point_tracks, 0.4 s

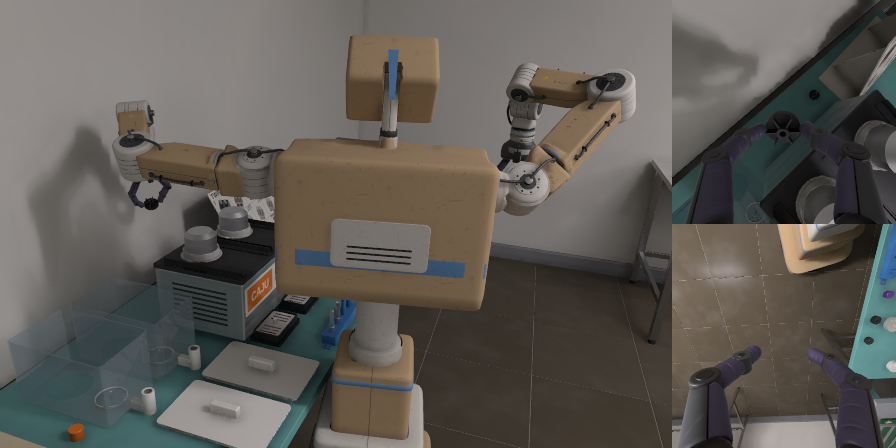R 475 -84 1453, 1 90 45, -90 -18 39, 52, tips 0 -35 146, 0 34 146. L -547 -68 1608, -14 69 71, 86 -28 43, 38, tips 0 26 146, 0 -28 147. Base. Camera 868, 3 -93 -37
0: (519.0, 148.7, 1.400)
1: (526.5, 193.8, 1.439)
2: (498.9, 189.4, 1.467)
3: (0.000, -0.035, 0.146)
4: (0.000, 0.034, 0.146)
10: (145.7, 169.0, 1.522)
11: (160.0, 197.4, 1.620)
12: (140.3, 202.4, 1.595)
13: (0.000, 0.026, 0.146)
14: (0.000, -0.028, 0.147)
base: (0.000, 0.000, 0.000)

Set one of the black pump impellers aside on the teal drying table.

0: (519.0, 148.6, 1.399)
1: (526.4, 193.7, 1.439)
2: (498.8, 189.4, 1.467)
10: (156.5, 167.0, 1.526)
11: (168.5, 196.6, 1.619)
12: (154.2, 200.2, 1.602)
13: (0.000, 0.023, 0.145)
14: (0.000, -0.023, 0.145)
